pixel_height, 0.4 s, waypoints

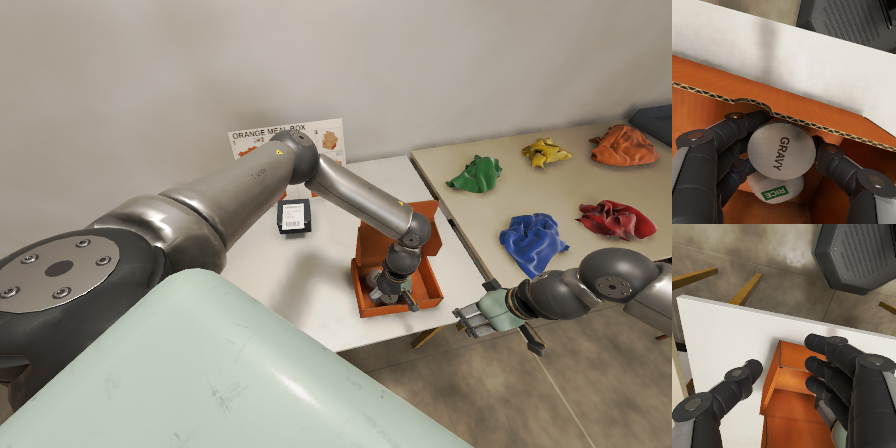R 333 619 195, -10 98 18, -87 0 -50, 40, tips 0 -30 145, 23 28 147, 0 28 147, -23 28 147. L 153 733 285, 0 100 -1, -93 0 -37, 44, tips 0 30 145, 23 -24 146, 0 -31 147, -23 -24 146. Base. Head 32 53. Camera 783, 0 80 60, 100 0 0

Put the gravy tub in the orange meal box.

R473313165500500500501t500500500i500500500m500500500r500500500 L385297029500500500485t500493499i500501500m500511498r500501500 B500500500
